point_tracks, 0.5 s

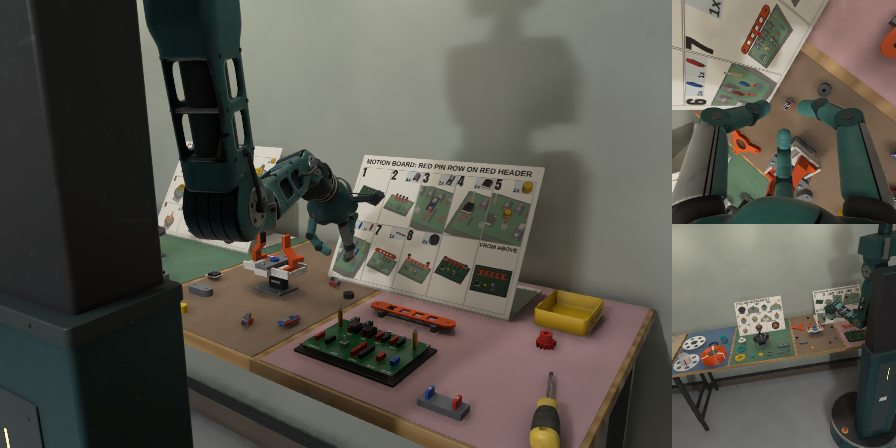R 9 50 1119, 15 78 60, -56 57 -60, 37, tips 0 -27 152, 23 14 152, -23 13 152. Base. Camera 414, -2 -97 -24
0: (330.2, 200.4, 1.046)
1: (346.9, 239.0, 1.136)
2: (331.6, 255.5, 1.101)
3: (0.000, -0.027, 0.152)
4: (0.023, 0.014, 0.152)
5: (-0.023, 0.013, 0.152)
base: (0.000, 0.000, 0.000)

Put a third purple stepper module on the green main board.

0: (330.6, 202.4, 1.071)
1: (344.0, 246.2, 1.148)
2: (330.0, 258.5, 1.114)
3: (0.000, -0.025, 0.152)
4: (0.020, 0.012, 0.152)
5: (-0.021, 0.012, 0.152)
